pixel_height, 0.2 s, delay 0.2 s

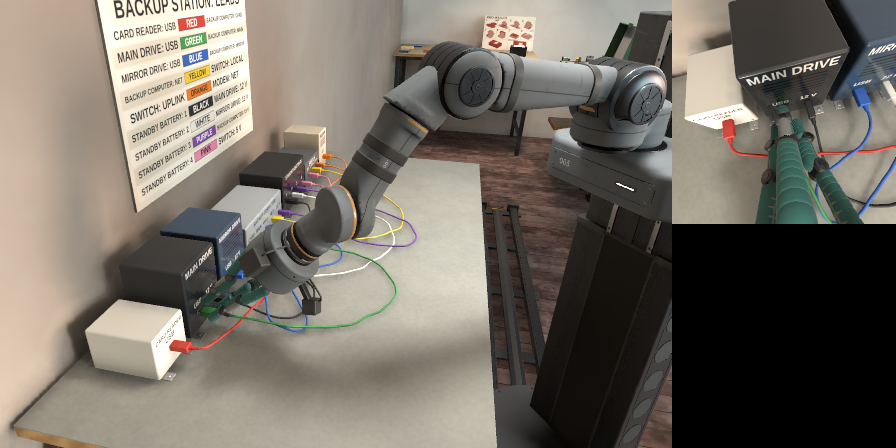R -196 500 681, -71 68 18, -12 -37 92, 20. Base. Camera 552, 1 45 89, 100 -1 0

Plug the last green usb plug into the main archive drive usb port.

R208304052500500501480
